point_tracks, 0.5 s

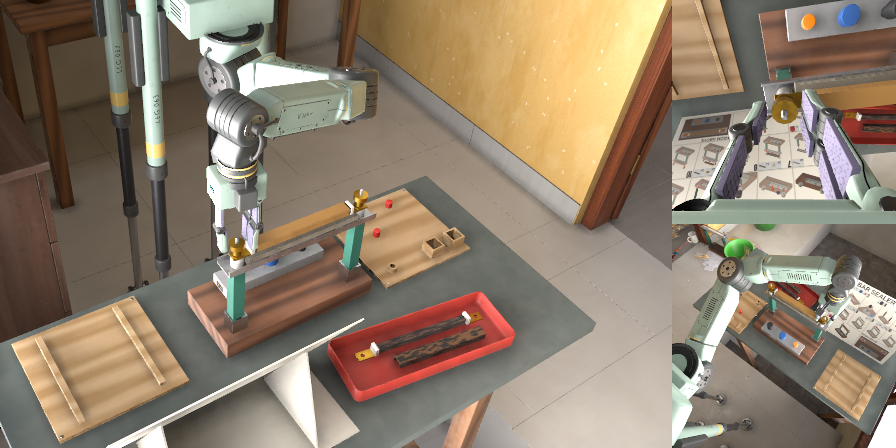R -169 23 1299, -10 74 67, 88 -25 40, 36. Base. Camera 1166, 10 -74 -67
0: (236.1, 181.9, 1.218)
1: (219.8, 240.8, 1.288)
2: (250.8, 232.2, 1.310)
base: (0.000, 0.000, 0.000)

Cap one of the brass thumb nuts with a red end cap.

0: (236.2, 180.3, 1.216)
1: (219.9, 239.4, 1.285)
2: (250.9, 230.8, 1.308)
